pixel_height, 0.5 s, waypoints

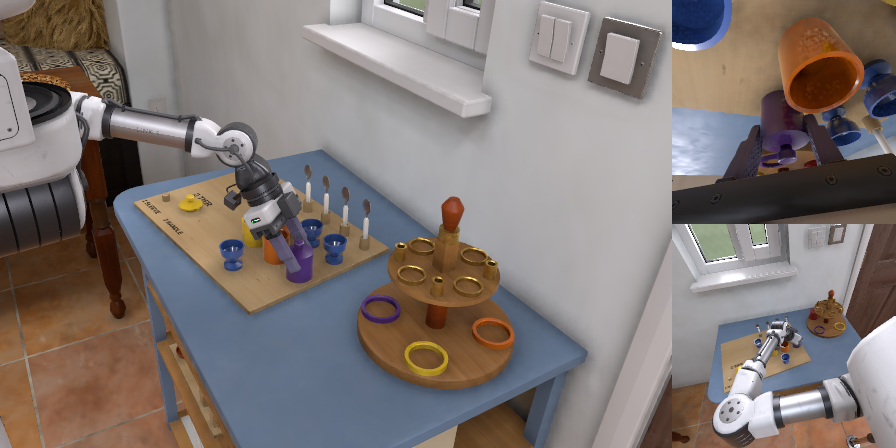R -45 593 875, 47 87 -16, 33 0 94, 49. Base. Camera 644, 2 51 86, 100 -3 0

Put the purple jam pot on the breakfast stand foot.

R327250091500500500490 B500500500
